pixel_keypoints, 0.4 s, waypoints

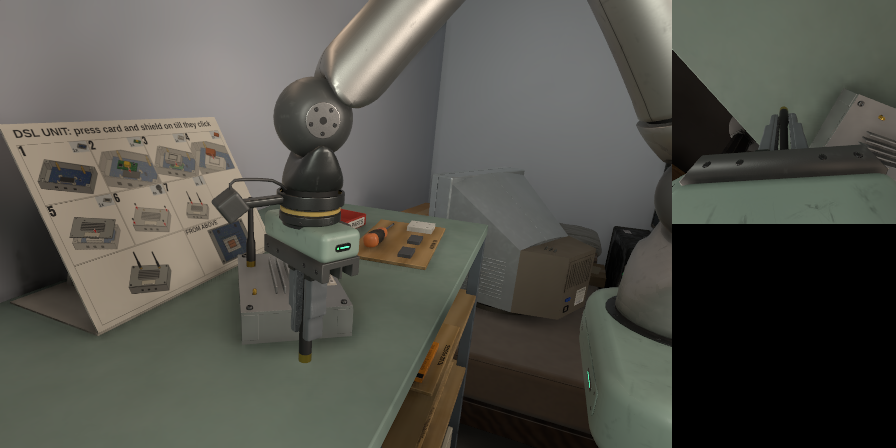R -33 111 502, -5 96 28, -61 -25 75, 14. Base. Camera 322, 4 -96 -28

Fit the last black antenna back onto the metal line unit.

R451442574457590593442588549 B500499500
